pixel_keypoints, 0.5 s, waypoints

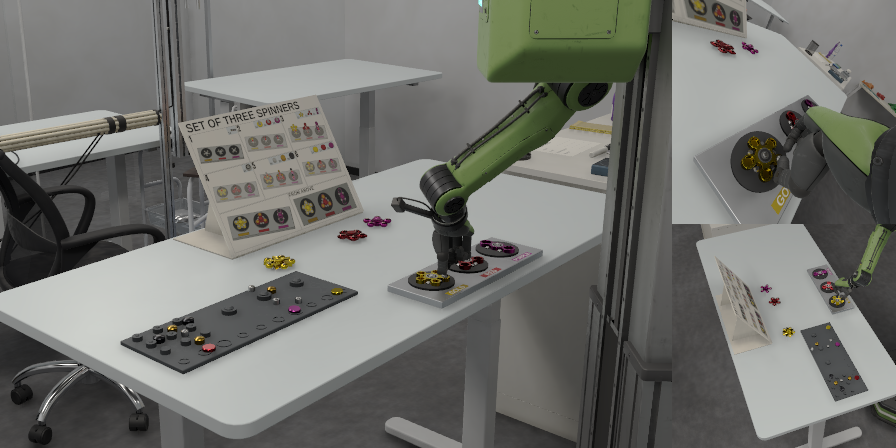R 207 92 1729, 0 94 33, 35 -31 88, 1, tips 18 36 107, 18 60 108, 7 43 74, -10 40 66. Camera 668, 0 -95 -32

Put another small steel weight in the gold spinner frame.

R569459485570557479568550484t499495500i499503500m500500499r500500500
